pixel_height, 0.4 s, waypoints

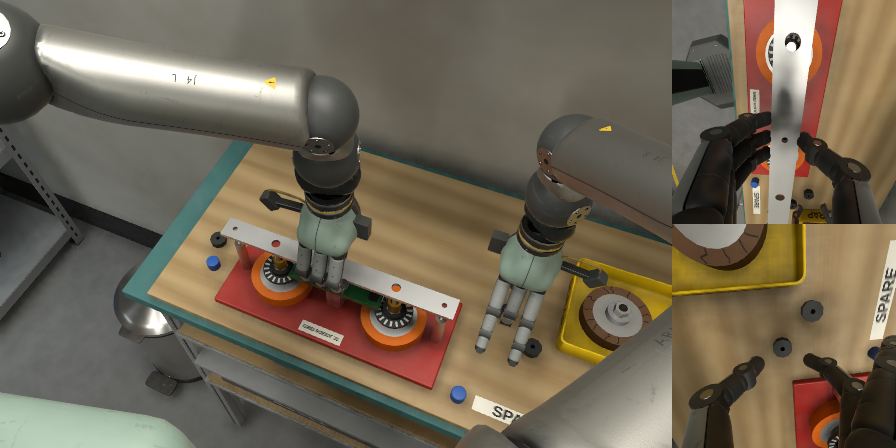R 237 772 403, -3 100 -6, -41 -7 -91, 44, tips 0 -32 145, 23 103 129, 0 30 146, -23 101 130. L -28 700 426, 0 100 -1, 42 1 91, 26, tips 0 23 145, 23 -21 147, 0 -20 146, -23 -20 146. Base. Camera 838, -3 82 58, 100 4 0

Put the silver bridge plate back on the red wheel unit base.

R511298066500500500501t500499500i500499500m500501500r500502499 L334269124499500502485t500472487i500516495m500516494r500518493 B500500500
